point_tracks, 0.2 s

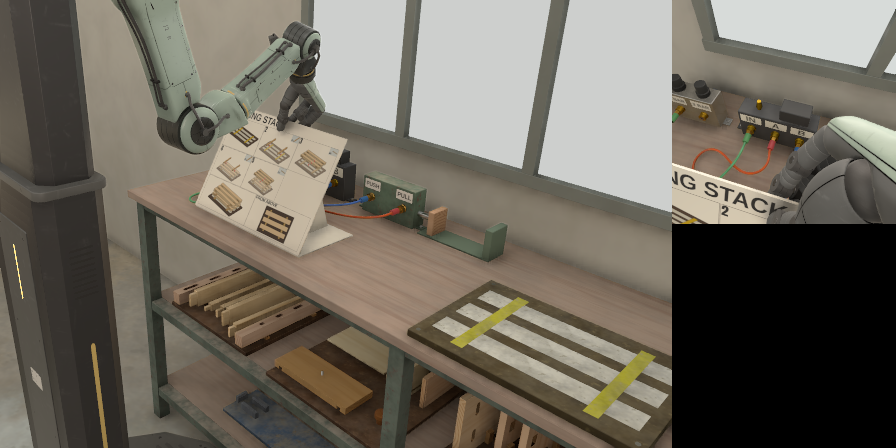R -130 -250 1652, -55 72 43, 68 8 73, 0, tips 19 47 148, 31 63 149, 7 63 147, -14 51 67. Base. Camera 694, 5 -91 -40
0: (309.2, 87.2, 1.600)
1: (281.4, 124.4, 1.644)
2: (287.2, 125.9, 1.659)
3: (0.019, 0.047, 0.148)
4: (0.031, 0.063, 0.149)
5: (0.007, 0.063, 0.147)
6: (-0.014, 0.051, 0.067)
base: (0.000, 0.000, 0.000)

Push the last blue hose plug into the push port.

0: (303.4, 85.6, 1.612)
1: (275.8, 122.2, 1.657)
2: (281.6, 123.7, 1.672)
3: (0.022, 0.067, 0.140)
4: (0.028, 0.052, 0.144)
5: (0.007, 0.053, 0.142)
